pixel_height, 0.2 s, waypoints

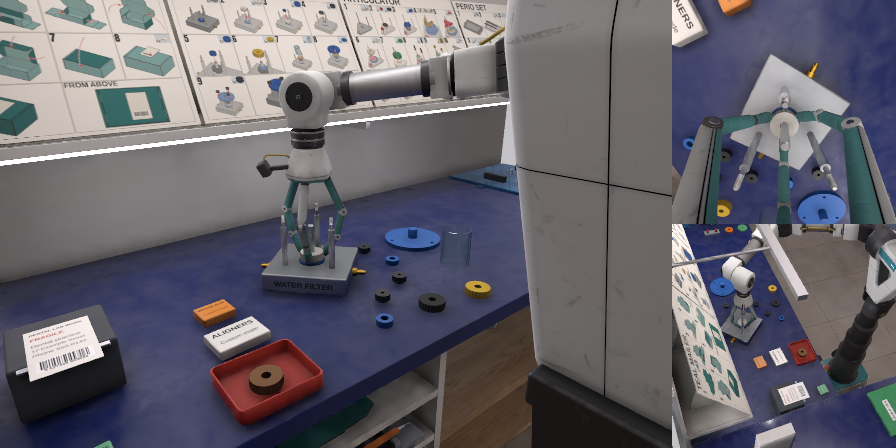R -52 351 802, 0 100 0, 19 0 98, 38, tips 0 -25 199, 23 13 199, -22 12 199. Base. Camera 408, -1 35 94, 100 2 0

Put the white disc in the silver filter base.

R311251057500502500502t500499500i501501500m499501500 B500500500
